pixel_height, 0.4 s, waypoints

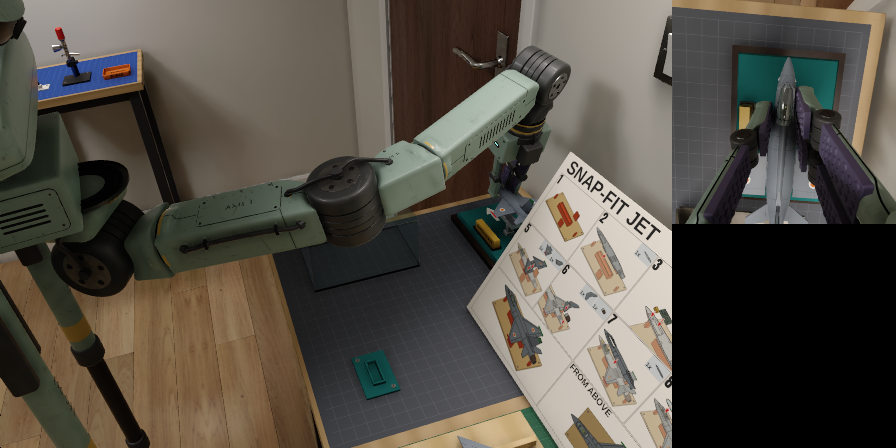R 248 612 900, -9 96 25, 94 0 34, 19. Base. Camera 715, -6 60 80, 100 9 0

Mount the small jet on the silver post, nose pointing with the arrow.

R501191091503500501494 B500500500
